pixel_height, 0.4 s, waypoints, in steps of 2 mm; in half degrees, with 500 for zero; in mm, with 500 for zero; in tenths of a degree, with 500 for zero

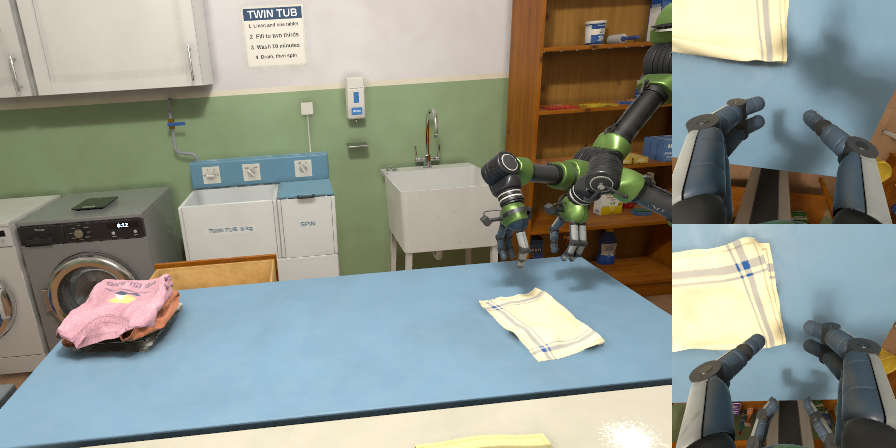R 438 497 1168, 6 100 2, -16 -1 99, 42, tips 0 -30 146, 12 29 147, -12 29 147. L 572 495 1189, -18 98 -3, -16 0 99, 42, tips 0 30 146, 12 -29 146, -12 -29 146. Base. Camera 1458, -2 31 95, 100 6 0

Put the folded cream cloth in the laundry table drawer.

R512257480500500500501t500500500i500500500m500500500 L560251481501499499501t500500499i500500500m500500500 B505597502
